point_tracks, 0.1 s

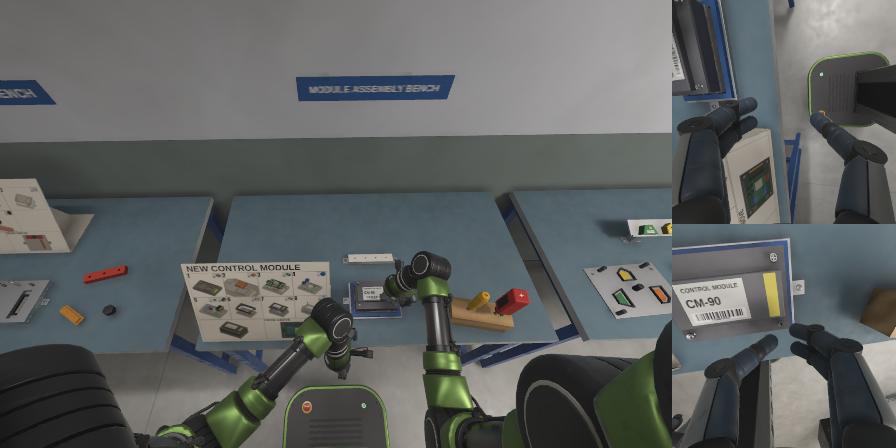R 196 246 878, 13 58 81, 99 -9 -9, 12, tips 0 -15 145, 12 14 147, -12 14 147. L 37 367 795, 25 39 88, -14 92 -37, 58, tips 0 38 145, 12 -37 147, -12 -37 146. Base. Camera 968, 0 -58 -82
0: (398.7, 285.2, 0.782)
1: (391.5, 300.5, 0.880)
2: (401.7, 299.8, 0.877)
3: (0.000, -0.015, 0.145)
4: (0.012, 0.014, 0.147)
5: (-0.012, 0.014, 0.147)
10: (337.7, 351.0, 0.689)
11: (346.2, 365.3, 0.780)
12: (349.7, 335.8, 0.809)
13: (0.000, 0.038, 0.145)
14: (0.012, -0.037, 0.147)
15: (-0.012, -0.037, 0.146)
base: (0.000, 0.000, 0.000)

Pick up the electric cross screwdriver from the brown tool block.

0: (399.5, 283.9, 0.775)
1: (390.1, 299.6, 0.874)
2: (404.1, 299.0, 0.870)
3: (0.000, -0.024, 0.145)
4: (0.012, 0.023, 0.147)
5: (-0.012, 0.022, 0.147)
10: (337.8, 351.0, 0.689)
11: (346.2, 365.4, 0.780)
12: (349.7, 335.8, 0.809)
14: (0.012, -0.038, 0.147)
15: (-0.012, -0.038, 0.146)
